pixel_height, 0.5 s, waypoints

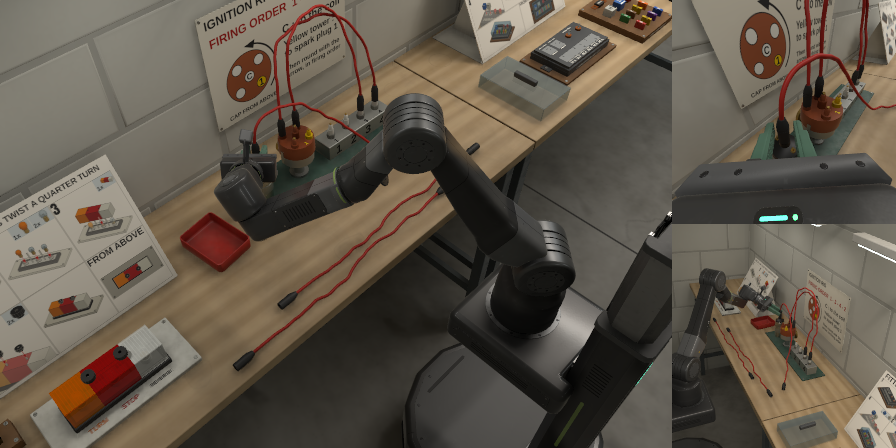R -201 958 1016, 2 38 93, 100 0 -2, 26. Base. Camera 1118, -2 77 64, 100 3 0

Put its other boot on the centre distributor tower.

R254154172496495495498 B500500500
